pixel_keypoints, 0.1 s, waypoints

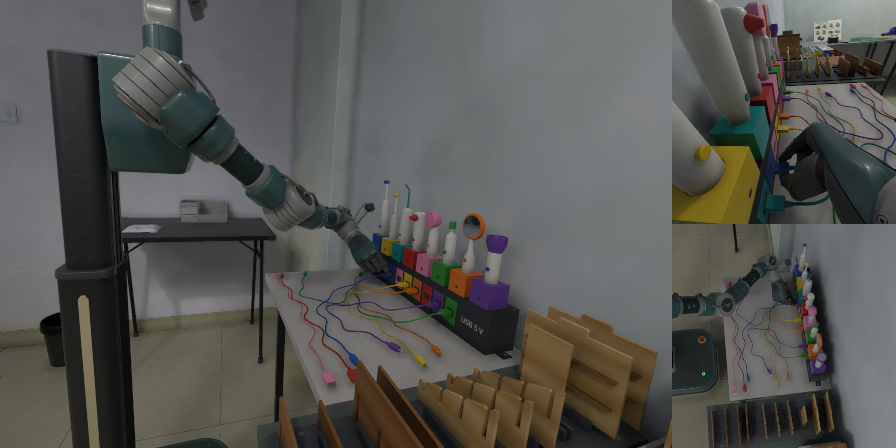R 153 144 986, 60 77 21, 12 17 -98, 0, tips 6 39 121, 15 62 127, 6 45 63, -10 43 56, -22 41 51. Base. Camera 355, 6 -98 -17

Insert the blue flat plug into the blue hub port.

R528524505549565506551568506t511523490i507465484m500500500r500500500l501500501 B500500500
